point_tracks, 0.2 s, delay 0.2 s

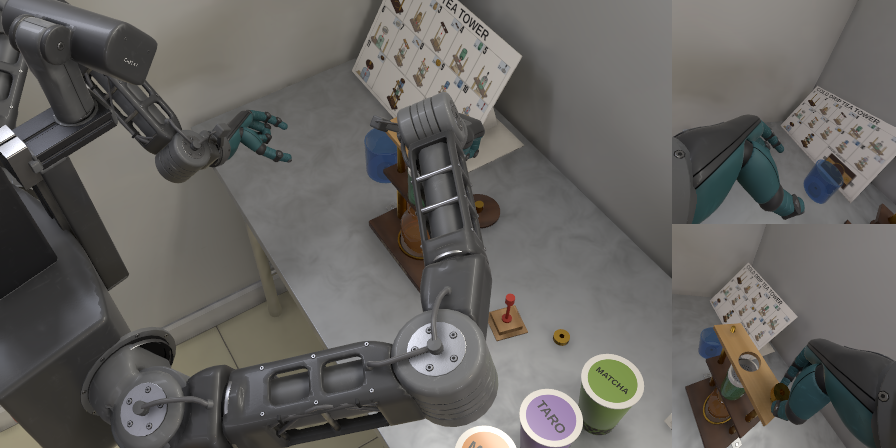R 183 -92 1221, 7 60 79, 53 -70 48, 11, tips 16 29 124, 15 66 125, 6 45 63, -10 44 56. L -100 -158 1434, 85 23 47, 13 77 -63, 47, tips 15 -4 124, 16 -89 126, 6 -44 74, -10 -40 66. Base. Camera 2010, -8 -62 -78
0: (452.5, 111.9, 1.126)
1: (444.3, 172.1, 1.213)
2: (453.2, 159.2, 1.228)
3: (0.016, 0.029, 0.124)
4: (0.015, 0.066, 0.125)
5: (0.006, 0.045, 0.063)
6: (-0.010, 0.044, 0.056)
10: (223.3, 120.8, 1.378)
11: (283.4, 152.2, 1.413)
12: (280.3, 127.4, 1.455)
13: (0.015, -0.004, 0.124)
14: (0.016, -0.089, 0.126)
15: (0.006, -0.044, 0.074)
16: (-0.010, -0.040, 0.066)
base: (0.000, 0.000, 0.000)

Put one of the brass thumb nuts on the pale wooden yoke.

0: (452.0, 114.4, 1.130)
1: (445.5, 171.9, 1.220)
2: (451.1, 163.7, 1.230)
3: (0.017, 0.041, 0.121)
4: (0.017, 0.054, 0.122)
6: (-0.010, 0.043, 0.056)
10: (223.3, 120.7, 1.378)
11: (283.4, 152.1, 1.413)
12: (280.3, 127.3, 1.455)
14: (0.015, -0.089, 0.126)
16: (-0.010, -0.041, 0.065)
